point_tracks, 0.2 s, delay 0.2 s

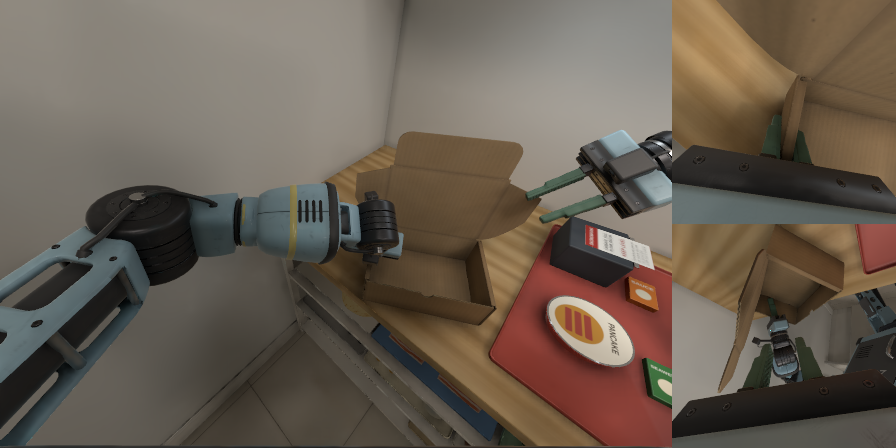R 333 -30 396, -77 41 49, 23 89 -39, 32. L 88 67 598, 11 30 95, 97 17 -17, 9. Base. Head 0 45. Camera 493, 0 -71 -71
0: (644.0, 165.3, 0.337)
1: (532.3, 190.8, 0.406)
2: (550.2, 218.8, 0.386)
10: (372.9, 238.5, 0.485)
11: (377.2, 251.6, 0.596)
12: (365.3, 249.4, 0.601)
base: (0.000, 0.000, 0.000)
head: (0.001, 0.785)

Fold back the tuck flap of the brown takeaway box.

0: (631.9, 162.2, 0.370)
1: (531.6, 163.9, 0.420)
2: (542.4, 182.1, 0.391)
10: (372.4, 241.7, 0.492)
11: (375.6, 253.1, 0.604)
12: (365.7, 251.4, 0.608)
